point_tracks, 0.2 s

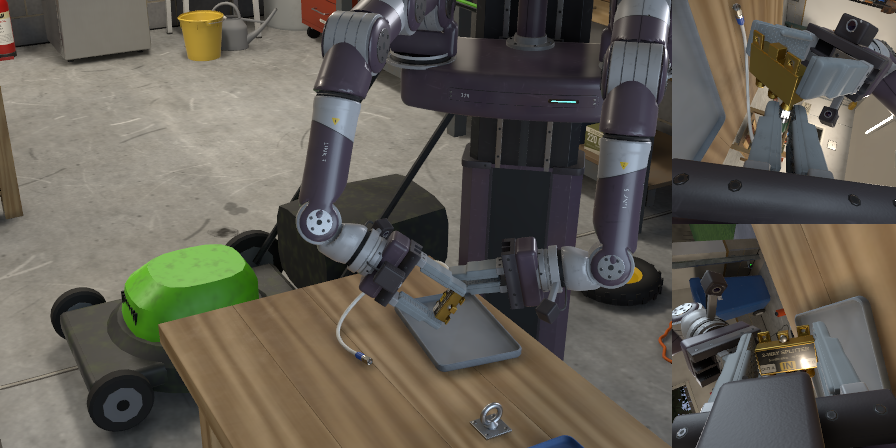R 161 117 1390, 84 54 6, -53 78 33, 54. L 184 84 1426, -96 12 27, -23 -87 -44, 12. Camera 818, -2 -90 -43
0: (376.4, 258.7, 1.382)
1: (458.9, 283.4, 1.378)
2: (430.6, 321.2, 1.402)
10: (537.1, 269.9, 1.395)
11: (454.8, 269.9, 1.419)
12: (458.6, 287.5, 1.433)

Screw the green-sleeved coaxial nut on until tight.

0: (376.6, 259.0, 1.382)
1: (457.1, 286.4, 1.379)
2: (432.4, 319.2, 1.401)
10: (535.5, 263.3, 1.389)
11: (454.7, 273.2, 1.422)
12: (458.4, 284.0, 1.430)
